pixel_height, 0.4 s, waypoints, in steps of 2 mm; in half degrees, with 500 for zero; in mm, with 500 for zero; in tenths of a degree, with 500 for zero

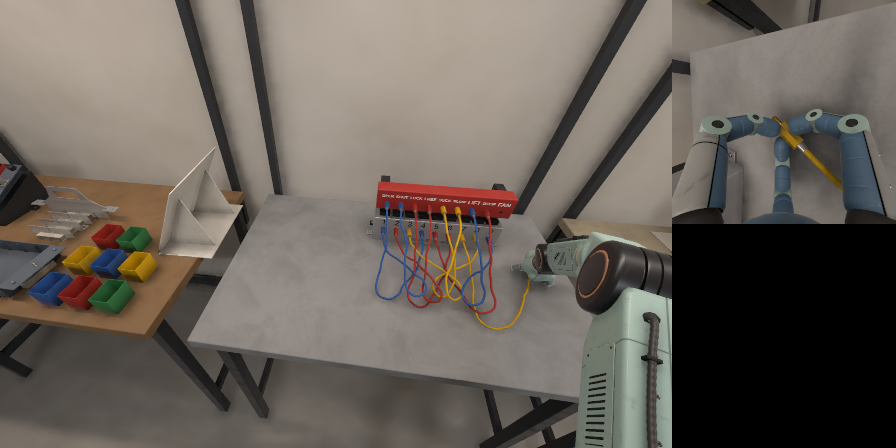R 634 694 572, 39 77 50, -47 64 -61, 13, tips 0 -13 131, 14 6 131, -14 6 131. Base. Camera 1565, 0 66 75, 100 0 0

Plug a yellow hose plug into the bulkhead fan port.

R534264446500500500487t500499500i494500497m506500497 B500500500
